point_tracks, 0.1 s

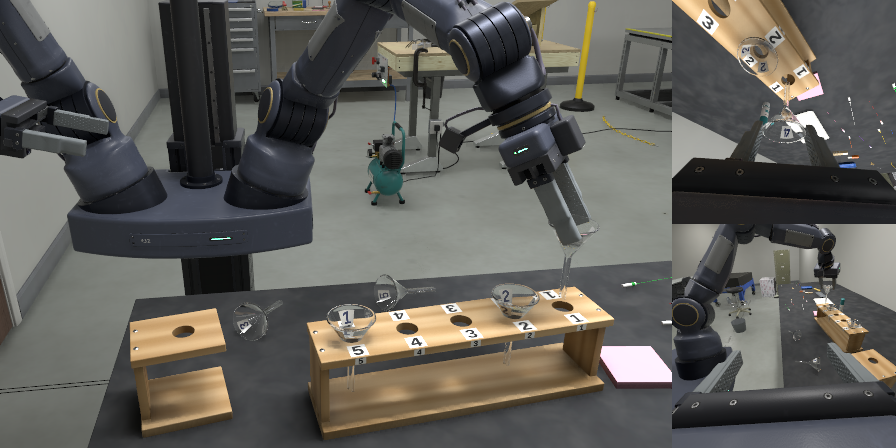R -341 -122 843, 97 17 18, 10 37 -92, 110. L 269 -2 694, 45 89 10, 50 -35 80, 53. Camera 485, -1 -92 -40
0: (-5.5, 117.5, 0.822)
1: (99.5, 124.3, 0.903)
2: (73.7, 146.9, 0.783)
10: (528.0, 126.2, 0.682)
11: (578.2, 211.0, 0.723)
12: (566.1, 233.2, 0.665)

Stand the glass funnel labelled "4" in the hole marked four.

0: (-5.4, 117.6, 0.821)
1: (99.5, 124.5, 0.902)
2: (73.7, 147.0, 0.782)
10: (514.5, 99.5, 0.665)
11: (566.3, 188.4, 0.705)
12: (554.0, 207.5, 0.651)
